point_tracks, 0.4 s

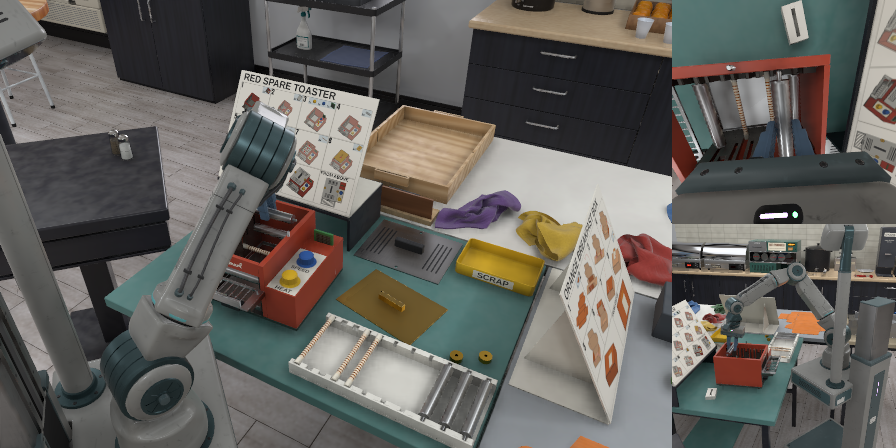R -161 -31 1315, 6 75 66, 44 -61 66, 23. Base. Camera 913, 0 -82 -58
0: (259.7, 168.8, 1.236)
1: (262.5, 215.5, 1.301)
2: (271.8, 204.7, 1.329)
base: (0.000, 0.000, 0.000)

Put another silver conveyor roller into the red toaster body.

0: (260.2, 171.6, 1.240)
1: (263.8, 216.9, 1.308)
2: (271.3, 208.2, 1.330)
